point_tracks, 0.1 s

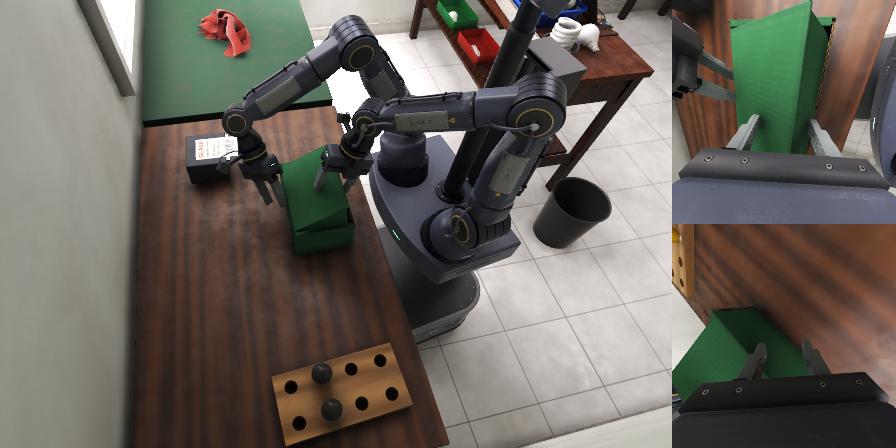R -158 -60 1083, 32 82 48, -71 -13 70, 51. L -9 -94 1040, -37 58 73, 90 3 44, 70. Camera 944, 5 -56 -83
0: (255.1, 158.2, 1.026)
1: (282.5, 201.0, 1.059)
2: (265.9, 198.4, 1.108)
10: (350.6, 151.3, 0.953)
11: (347.2, 186.4, 1.060)
12: (314.7, 183.8, 1.021)

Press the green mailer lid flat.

0: (255.2, 158.3, 1.026)
1: (282.7, 201.0, 1.059)
2: (266.1, 198.4, 1.108)
10: (350.9, 151.6, 0.954)
11: (347.2, 186.7, 1.061)
12: (314.8, 184.0, 1.021)
